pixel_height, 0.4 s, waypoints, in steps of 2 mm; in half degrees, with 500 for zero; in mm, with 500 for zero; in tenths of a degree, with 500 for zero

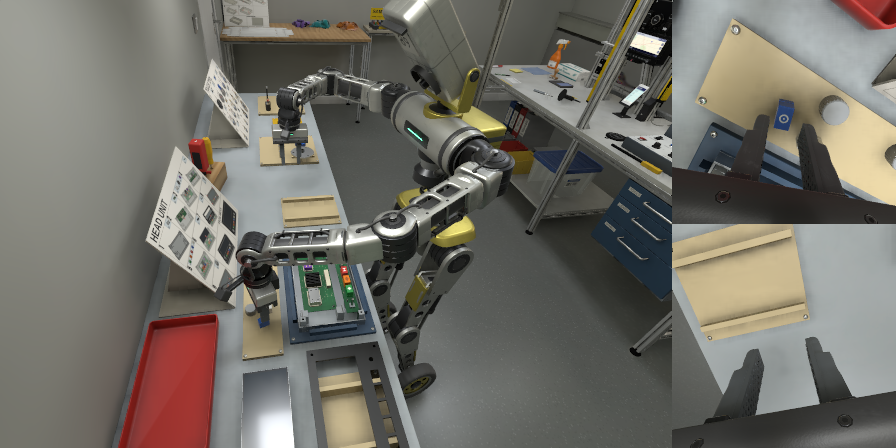R -121 612 1055, 0 100 0, -98 0 -18, 40. L -144 730 528, 0 100 0, -49 0 87, 28. Base. Camera 1645, 3 64 77, 100 -5 0

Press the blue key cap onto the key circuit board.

R290159516500500500500 L262318440500500500500
